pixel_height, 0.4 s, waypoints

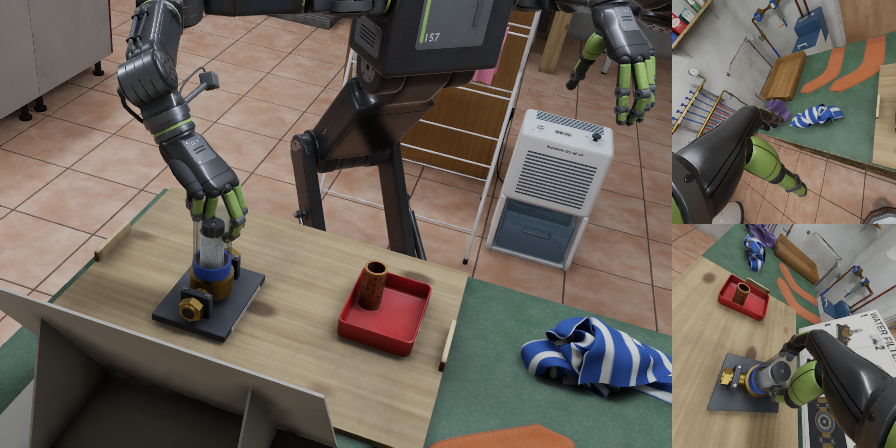R -105 613 845, 2 100 -1, 82 -2 -57, 49, tips 15 17 124, 24 81 126, 7 82 125, -10 41 57, -21 40 52. L 456 414 989, 0 100 0, -43 0 90, 96, tips 15 12 123, 21 -106 124, 4 -106 125, -13 -107 122, -28 -104 102. Base. Camera 777, 7 57 82, 99 -12 0

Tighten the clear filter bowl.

R211221164501566498486t501522496i499490499m500486497r499501499l500501499 L596098363500500500500 B500500500
